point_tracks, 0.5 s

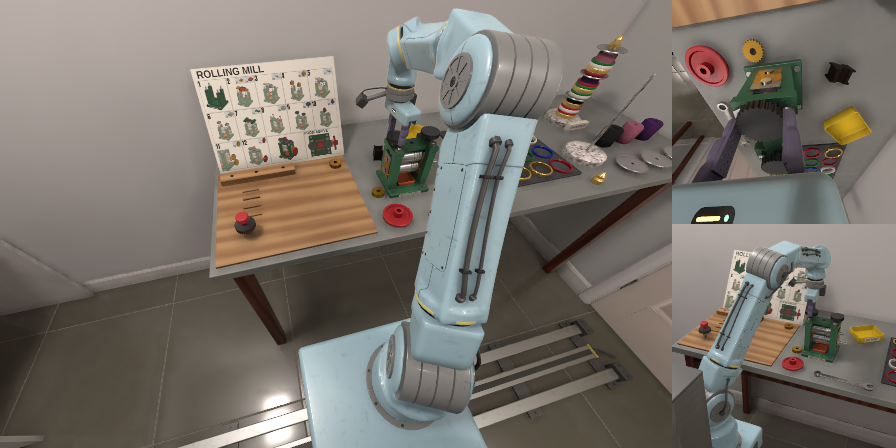R 152 -253 694, -1 63 78, -34 -73 59, 48. Base. Camera 557, 0 -63 -78
0: (400.3, 82.3, 0.601)
1: (397.2, 135.9, 0.674)
2: (385.4, 122.9, 0.714)
base: (0.000, 0.000, 0.000)

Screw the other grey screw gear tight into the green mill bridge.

0: (410.9, 83.0, 0.598)
1: (394.5, 134.5, 0.678)
2: (406.9, 125.8, 0.705)
